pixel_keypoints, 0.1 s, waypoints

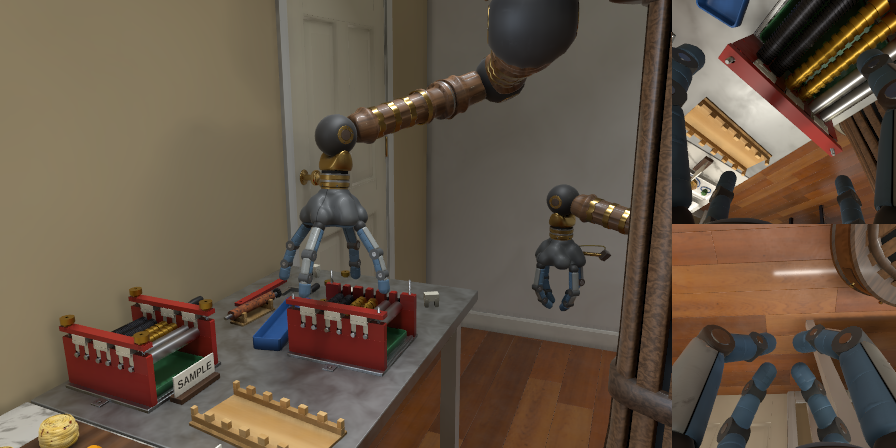R 605 211 1551, 4 97 24, -96 10 -25, 31, tips 0 -25 178, 26 0 179, 0 26 178, -26 0 179. L -8 109 1128, -3 99 10, 47 -7 88, 191, tips 0 106 180, 112 0 178, 0 -104 180, -111 0 178. Base. Camera 1309, -3 -97 -23

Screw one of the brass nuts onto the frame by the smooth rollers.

R721551500727612500711615500t500500500i500500500m500500500r500500500 L497491501519569502467594497t500504499i498500500m500495499r502500501
